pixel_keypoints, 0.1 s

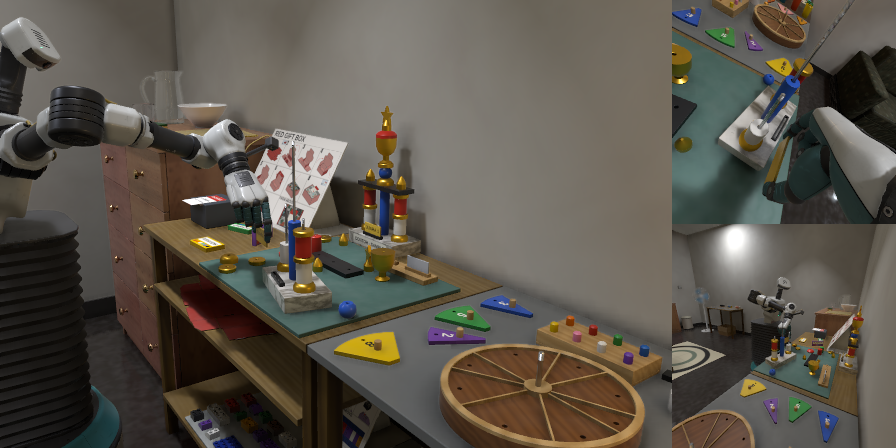R -163 18 1309, 12 94 33, 44 25 -86, 42, tips 15 7 125, 15 84 125, 6 45 64, -10 42 57, -22 41 52. Base. Camera 1210, 0 -96 -27

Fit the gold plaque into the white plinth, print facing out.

R422452469428528464435537472t500506500i500493501m500500500r500500500l501499501 B500500500
